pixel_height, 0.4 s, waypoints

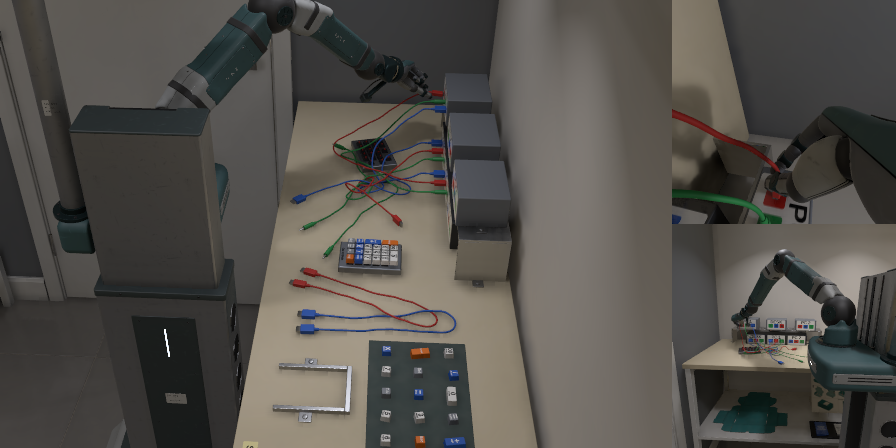R 243 1038 1959, 75 66 -1, 12 -12 99, 0, tips 15 37 125, 18 51 124, 6 44 66. Base. Camera 1184, 0 60 80, 100 0 0

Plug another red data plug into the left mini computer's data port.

R429092146501501500501t500505499i499503501m500500502 B500500500
